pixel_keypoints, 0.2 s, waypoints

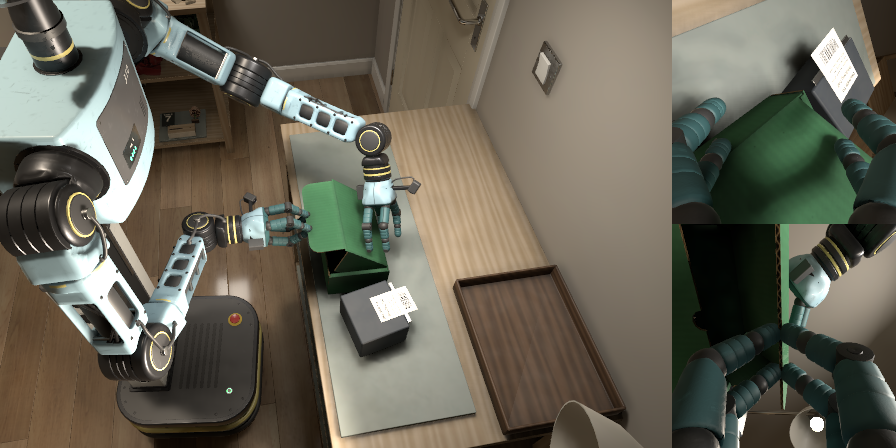R -67 -2 1113, 99 -9 14, 6 -58 -81, 0, tips 19 -9 130, 19 4 129, -19 4 129, -19 -9 130. L 107 32 1154, 12 96 25, -34 28 -90, 88, tips 19 52 132, 19 -52 131, -19 -53 131, -19 52 131. Base. Camera 1086, 2 -58 -82

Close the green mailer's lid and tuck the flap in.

R416517524471511520471504521t500513494i500479487m500480488r500523487 L540442500540531503552510497t500500500i500500500m500502501r500500500 B500500500
